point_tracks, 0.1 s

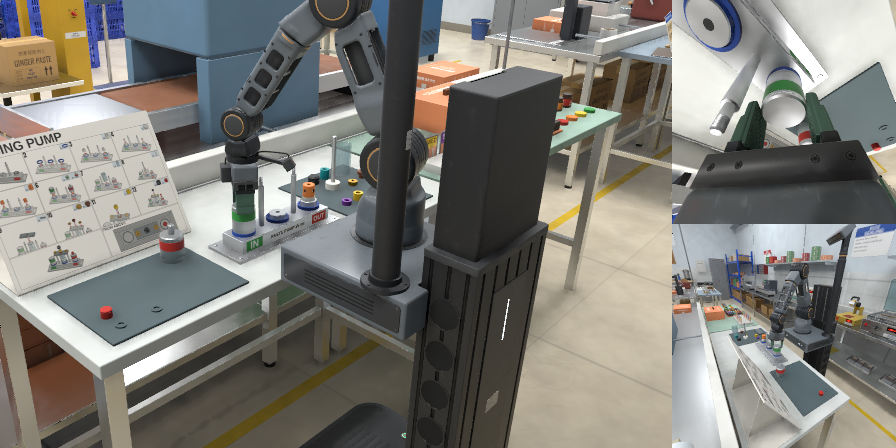R -205 -46 1548, -4 90 43, 24 42 -87, 51. Base. Camera 730, 4 -90 -43
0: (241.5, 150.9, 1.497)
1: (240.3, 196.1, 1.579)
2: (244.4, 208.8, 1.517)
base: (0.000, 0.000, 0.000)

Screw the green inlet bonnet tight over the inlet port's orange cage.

0: (241.8, 150.9, 1.498)
1: (241.1, 196.5, 1.577)
2: (244.2, 208.2, 1.520)
